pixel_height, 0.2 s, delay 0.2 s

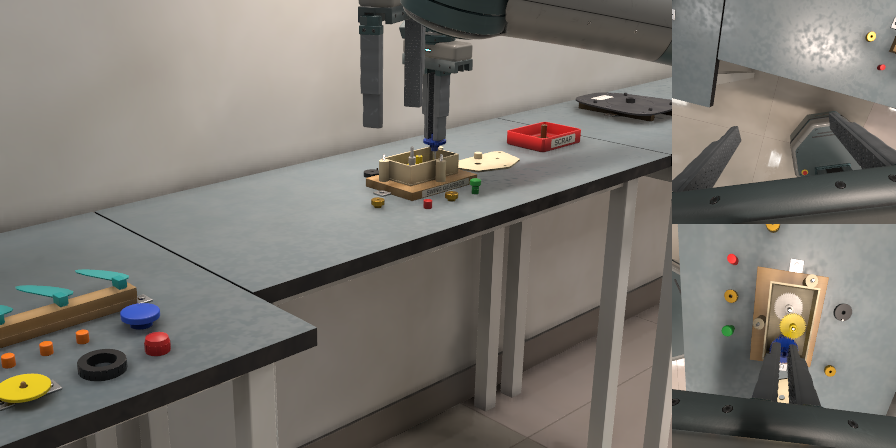R 175 399 1636, 0 100 1, -64 -1 77, 11. L 75 262 1216, 0 100 0, 44 0 90, 128. Camera 491, 0 33 94, 100 1 0

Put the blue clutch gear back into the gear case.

R433139078500500500489 L393107229500500500500
